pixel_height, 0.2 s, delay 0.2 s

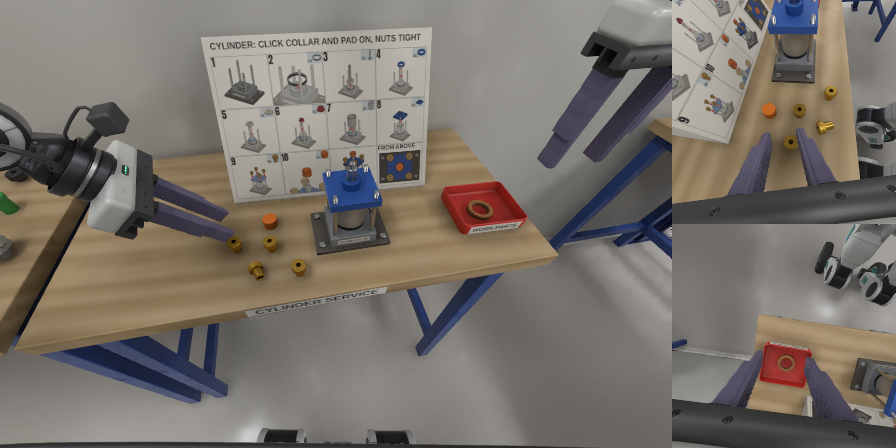R 326 226 313, 0 100 0, -98 0 -18, 62. L -194 353 294, 55 80 24, 41 0 -91, 37. Base. Head 0 50. Camera 425, 0 77 64, 100 0 0

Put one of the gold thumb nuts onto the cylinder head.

L218222072484456522500 B500500500
